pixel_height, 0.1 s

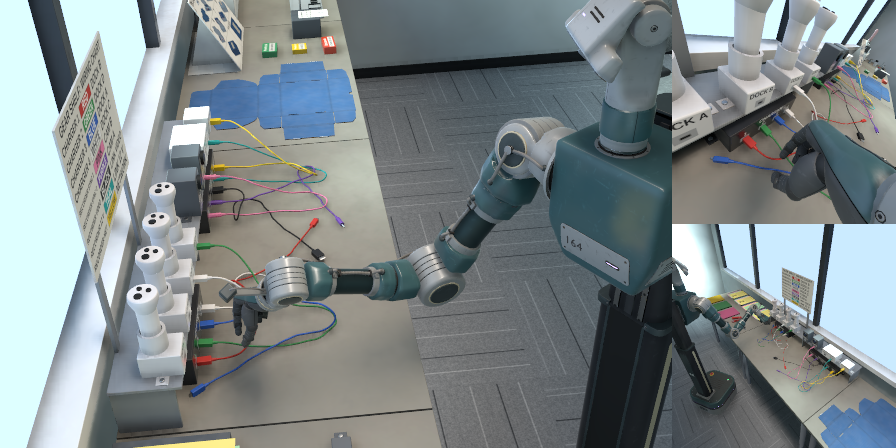R -238 1066 1172, -25 96 -11, -44 -1 90, 11, tips 15 28 124, 15 65 126, 6 44 75, -10 40 66, -22 39 59. Base. Camera 1168, -3 57 82, 100 5 0

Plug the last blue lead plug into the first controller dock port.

R248334080505481491499t500501500i501500500m500500500r500500500l500500500 B500500500
